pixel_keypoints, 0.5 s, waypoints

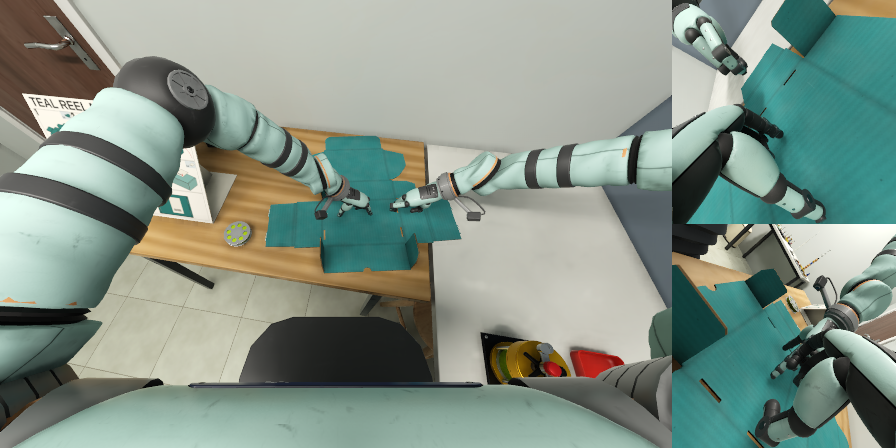R 179 -34 606, -23 35 91, -97 -2 -23, 25, tips 13 13 91, 13 65 91, 5 37 62. L 57 -31 657, -1 42 91, -100 5 -3, 54, tips 13 6 104, 13 -85 105, 5 -37 62. Base. Head 0 53. Camera 578, 0 -49 -87

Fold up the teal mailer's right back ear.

R602412651585446626569444626t500500500i500500500m500500500 L521453540504486534531484534t500500500i500499500m500500499 B500500500
